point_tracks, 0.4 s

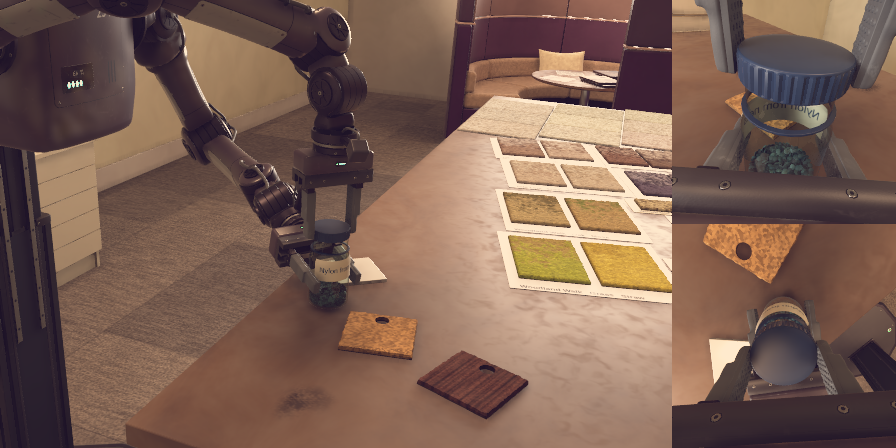R -9 4 1066, -5 93 37, -89 12 -43, 59. L -3 85 1080, 48 57 -67, -86 15 -49, 62. Camera 520, 5 -93 -37
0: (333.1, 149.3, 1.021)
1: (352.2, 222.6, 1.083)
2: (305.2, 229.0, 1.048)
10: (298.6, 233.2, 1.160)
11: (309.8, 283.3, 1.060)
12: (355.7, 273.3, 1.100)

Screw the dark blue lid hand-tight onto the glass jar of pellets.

0: (333.2, 153.0, 1.023)
1: (349.6, 226.4, 1.082)
2: (308.4, 232.1, 1.052)
10: (298.5, 232.9, 1.160)
11: (312.6, 282.5, 1.062)
12: (353.0, 273.7, 1.097)
